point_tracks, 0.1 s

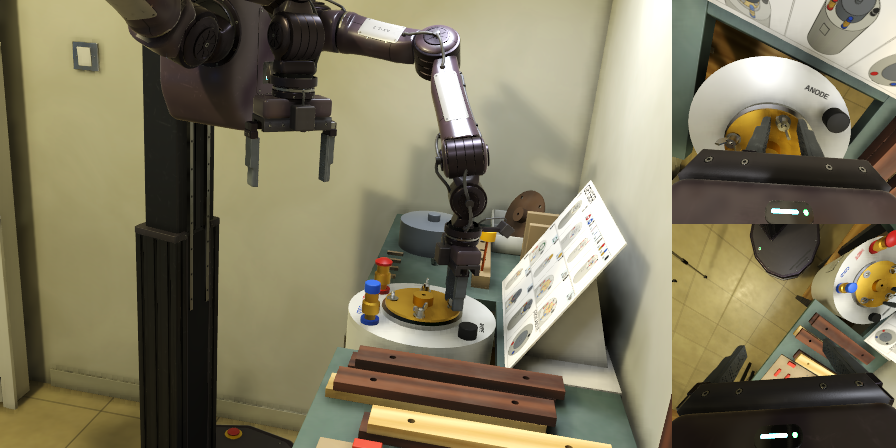R -72 -75 1075, -7 95 31, 88 -9 47, 110. L 230 147 1360, -6 95 32, 12 32 -94, 38. Base. Camera 1430, 6 -95 -31
0: (292.3, 96.2, 1.038)
1: (249.0, 177.0, 1.044)
2: (325.8, 172.1, 1.106)
10: (460.4, 240.7, 1.322)
11: (457.3, 304.9, 1.333)
12: (449.0, 292.4, 1.387)
base: (0.000, 0.000, 0.000)

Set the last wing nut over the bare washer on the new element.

0: (292.2, 96.3, 1.038)
1: (249.0, 177.1, 1.044)
2: (325.7, 172.2, 1.106)
10: (461.0, 235.5, 1.319)
11: (457.9, 299.9, 1.330)
12: (449.5, 287.5, 1.384)
